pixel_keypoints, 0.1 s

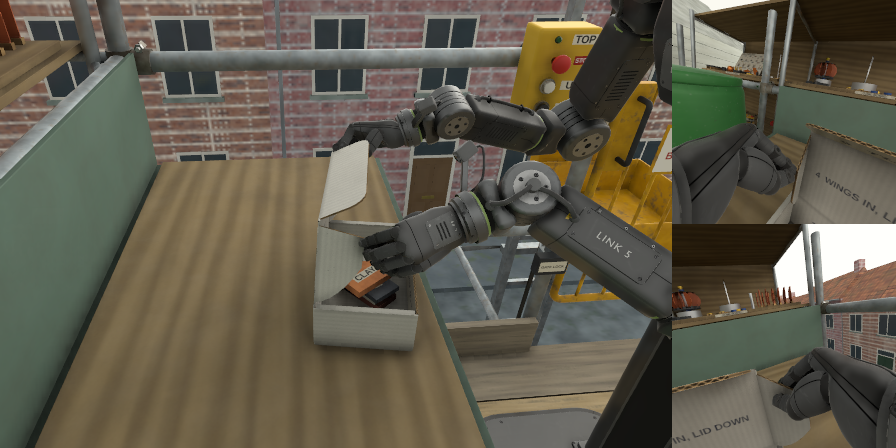R 12 -100 805, -58 80 -15, -78 -49 40, 0, tips 13 36 103, 17 46 106, 3 47 103, -11 45 102, -23 44 91. L 43 28 617, -71 27 65, 58 -29 76, 0, tips 11 -37 104, 18 -41 105, 3 -40 105, -10 -38 102, -23 -40 92. Base. Camera 559, 1 -83 -56

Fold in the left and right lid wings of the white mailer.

R546332499510418499501410499t504521490i498478489m500497499r501496498l500499500 L610493500537527503527535498t501498499i500502499m500502498r500500500l500500500 B500500500
